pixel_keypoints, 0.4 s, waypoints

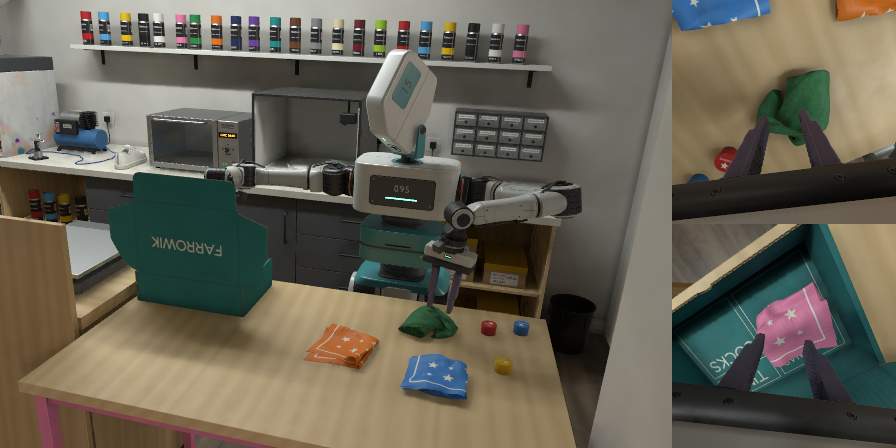R -345 114 1625, -3 95 32, 60 27 -75, 55. L 281 219 1464, -11 93 35, -86 -27 43, 43. Base. Camera 747, 4 -95 -32

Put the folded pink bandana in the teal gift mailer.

R370518504367571496381577509 L611559500 B500500500
